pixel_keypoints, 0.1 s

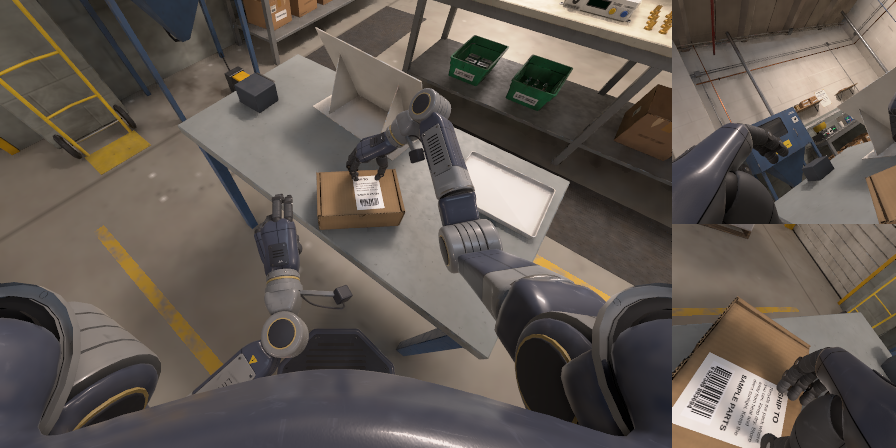R 88 -137 714, 0 50 87, -100 -4 2, 44, tips 15 17 125, 21 76 125, 4 76 125, -12 77 122, -27 79 109. L -99 -9 545, -7 -41 91, 17 89 41, 78, tips 15 0 124, 23 -94 126, 6 -93 126, -10 -40 66, -22 -39 59. Base. Head 0 60. Camera 1454, 0 -49 -87

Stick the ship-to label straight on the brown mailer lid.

R546366439556420448521418449t500484500i500517500m500517500r500516500l500514499 L447533501459520498448463503t500500501i500500500m500500500r500500500l500500499 B500500500
